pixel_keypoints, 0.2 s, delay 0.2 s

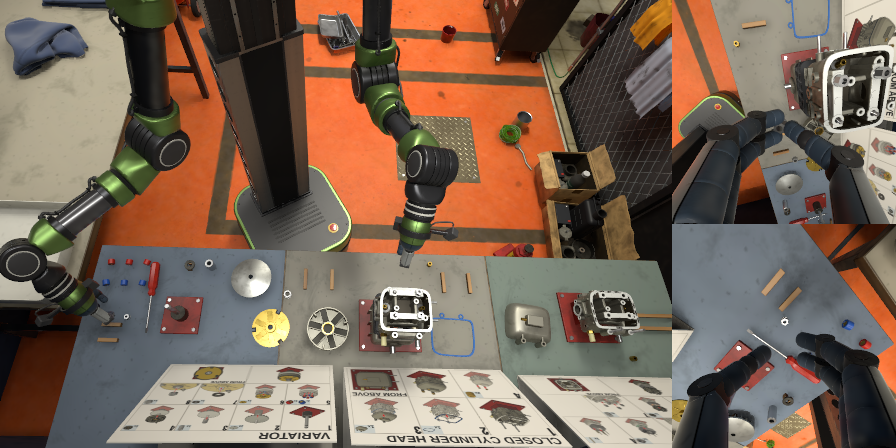R -560 203 924, -4 41 91, -74 -63 25, 25, tips 0 -22 145, 12 20 147, -12 20 147. L 156 69 863, -1 53 85, -26 81 -52, 0, tips 0 8 145, 12 -8 147, -12 -8 147. Base. Camera 1080, 4 -41 -91

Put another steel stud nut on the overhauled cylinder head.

R240606500275635499262613501t500500501i500500500m500500500 L573562443561595459562582457t500493497i500506498m500506498 B500500500
